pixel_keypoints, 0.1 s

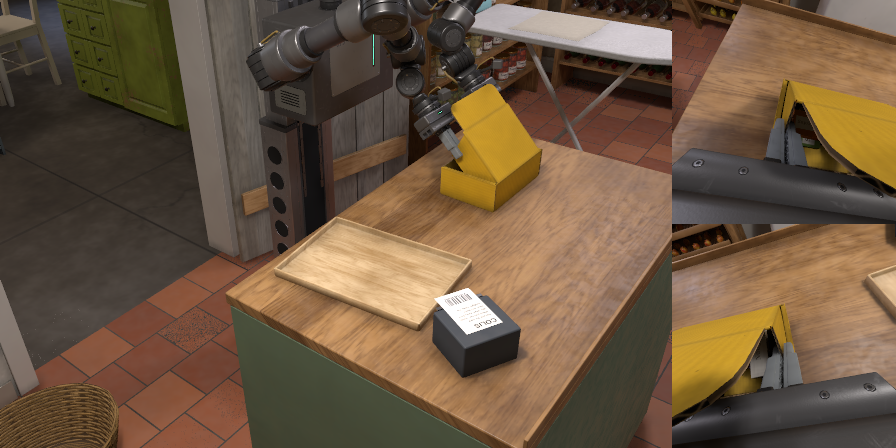R 303 -177 1722, 56 82 -2, -65 43 -63, 2. L 442 -269 1857, 57 82 -2, -65 44 -63, 2. Base. Camera 920, -4 -84 -54

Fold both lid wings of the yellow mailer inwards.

R594334500622393500619396502 L638295500662351502664349499 B500500500
